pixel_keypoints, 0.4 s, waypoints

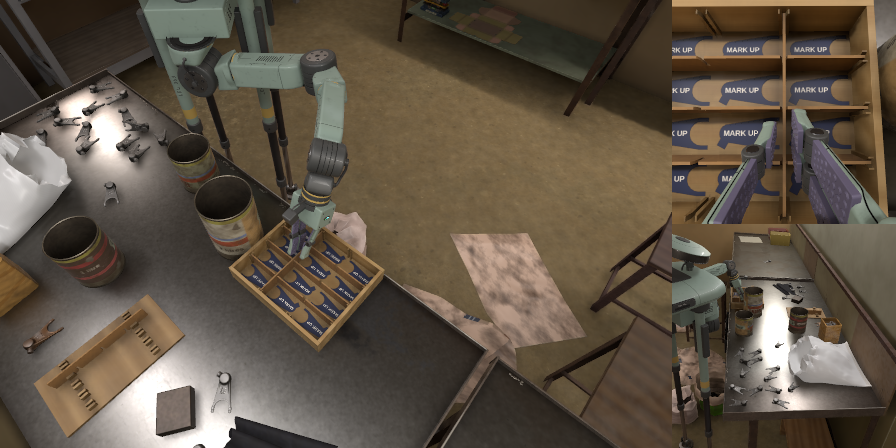R -83 58 918, -26 77 58, -75 -54 38, 15. Base. Camera 840, -1 -57 -82

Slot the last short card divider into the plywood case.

R466465451461535455450522455 B500500500
